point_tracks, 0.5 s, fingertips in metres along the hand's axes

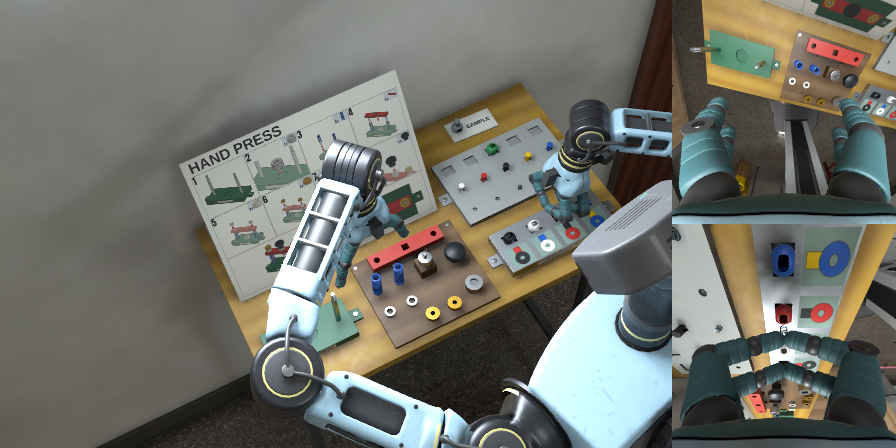R 401 -29 1643, -8 60 80, 43 74 -51, 0, tips 19 -7 109, 19 8 110, -19 6 108, -19 -6 108. L 46 39 1411, 11 53 84, 76 -58 27, 112, tips 19 66 131, 19 -66 131, -19 -66 131, -19 66 131. Base. Camera 1458, -11 -53 -84
0: (570.7, 165.0, 1.548)
1: (548.7, 203.3, 1.648)
2: (554.7, 211.2, 1.638)
3 thumb: (0.019, -0.007, 0.109)
4 index: (0.019, 0.008, 0.110)
5 middle: (-0.019, 0.006, 0.108)
6 ring: (-0.019, -0.006, 0.108)
10: (357.2, 206.2, 1.310)
11: (394.5, 223.2, 1.429)
12: (331.9, 272.3, 1.393)
13 thumb: (0.019, 0.066, 0.131)
14 index: (0.019, -0.066, 0.131)
15 middle: (-0.019, -0.066, 0.131)
16 ring: (-0.019, 0.066, 0.131)
base: (0.000, 0.000, 0.000)

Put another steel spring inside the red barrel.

0: (569.0, 171.1, 1.563)
1: (547.3, 208.8, 1.663)
2: (553.2, 216.6, 1.653)
3 thumb: (0.019, -0.004, 0.107)
4 index: (0.019, 0.003, 0.106)
5 middle: (-0.019, 0.003, 0.106)
6 ring: (-0.019, -0.003, 0.106)
10: (357.2, 206.3, 1.310)
11: (394.5, 223.2, 1.429)
12: (331.9, 272.3, 1.393)
